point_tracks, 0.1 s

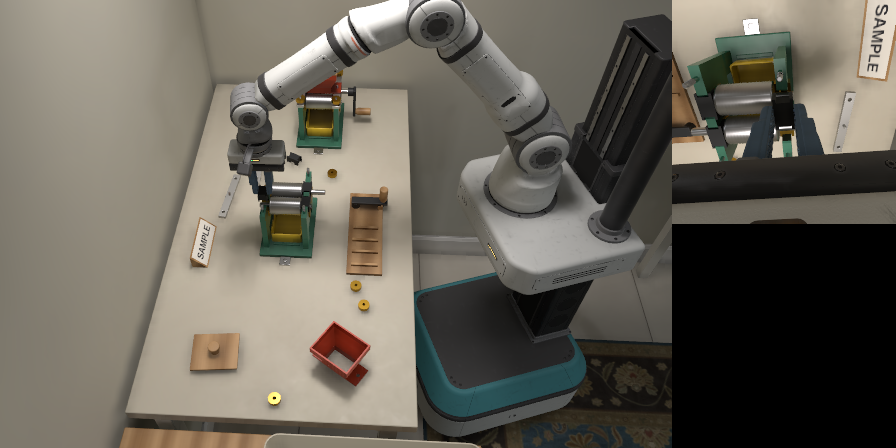R -159 -79 1333, 2 63 78, -100 -2 4, 19. Base. Camera 1142, -1 -63 -77
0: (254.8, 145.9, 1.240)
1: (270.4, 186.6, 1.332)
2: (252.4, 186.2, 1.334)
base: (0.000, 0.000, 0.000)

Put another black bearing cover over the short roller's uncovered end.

0: (255.5, 147.0, 1.245)
1: (269.1, 187.6, 1.337)
2: (254.8, 187.2, 1.338)
